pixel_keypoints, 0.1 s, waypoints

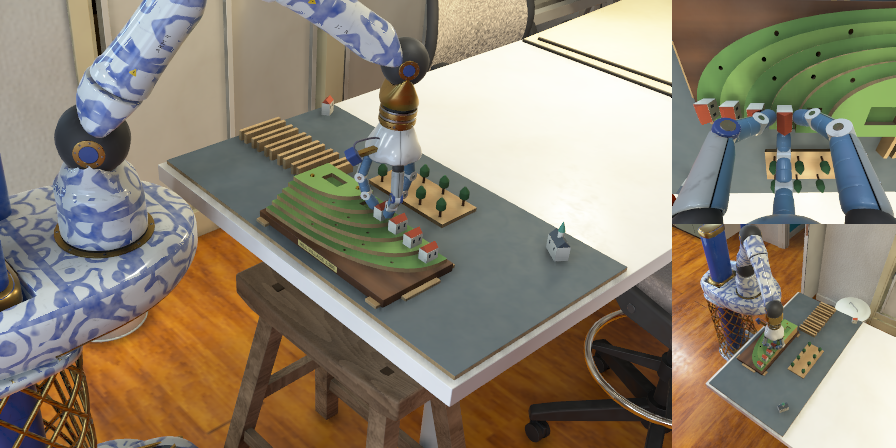R 83 -34 1469, -8 84 54, -19 -54 82, 22, tips 0 -19 148, 17 11 148, -16 9 146. Base. Camera 864, 4 -83 -55

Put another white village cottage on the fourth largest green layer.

R558367497553475496545451500t500495499i503501499m497502500 B500500500
